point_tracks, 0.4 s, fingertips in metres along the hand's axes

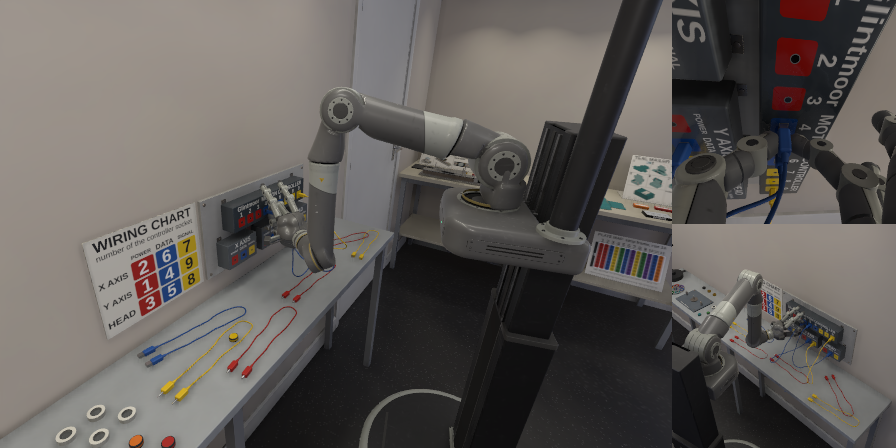R -211 -37 1185, -59 -45 67, 10 -86 -50, 6, tips 0 -15 175, 30 95 176, 0 13 177, -30 96 176. Base. Camera 1523, 6 -91 -41
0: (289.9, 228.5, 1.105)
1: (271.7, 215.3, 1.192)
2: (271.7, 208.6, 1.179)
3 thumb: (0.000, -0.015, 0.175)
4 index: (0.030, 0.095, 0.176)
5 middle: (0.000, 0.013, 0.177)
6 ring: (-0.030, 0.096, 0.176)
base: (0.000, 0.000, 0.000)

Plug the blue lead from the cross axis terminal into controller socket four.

0: (286.6, 227.6, 1.110)
1: (268.6, 213.9, 1.195)
2: (268.6, 208.6, 1.185)
3 thumb: (0.000, 0.013, 0.160)
4 index: (0.030, 0.096, 0.176)
5 middle: (0.000, -0.030, 0.149)
